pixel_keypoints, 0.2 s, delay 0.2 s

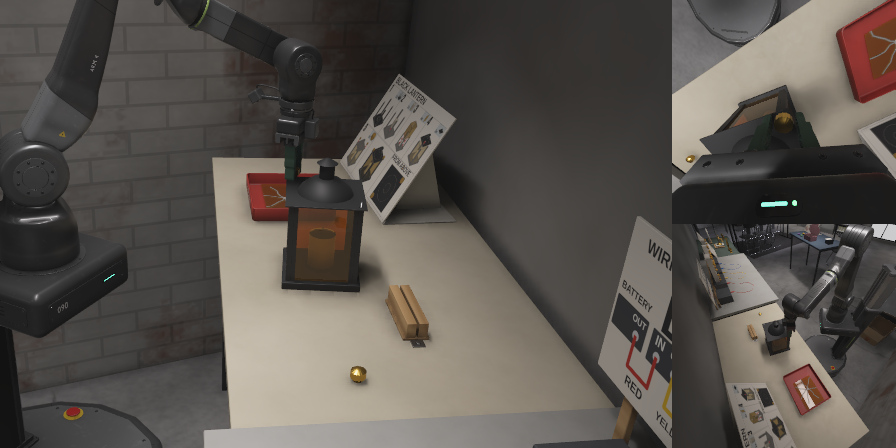R -87 -109 1520, -7 91 42, 23 -39 89, 33. Base. Camera 738, 8 -91 -42

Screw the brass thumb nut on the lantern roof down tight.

R459333500464425504449412497 B500500500
